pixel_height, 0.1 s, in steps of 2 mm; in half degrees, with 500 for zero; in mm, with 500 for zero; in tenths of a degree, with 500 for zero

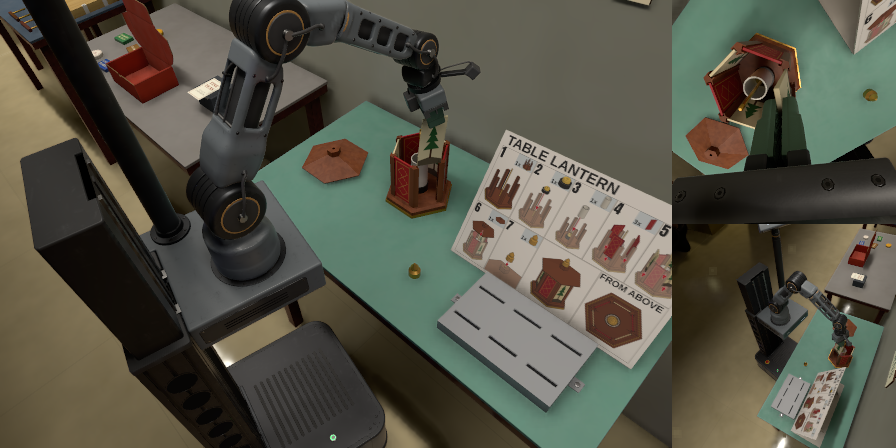R 152 677 900, 26 96 6, 21 0 -98, 3. Base. Camera 1754, -8 74 66, 99 11 0

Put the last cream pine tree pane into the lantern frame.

R435119537500500500497 B500500500
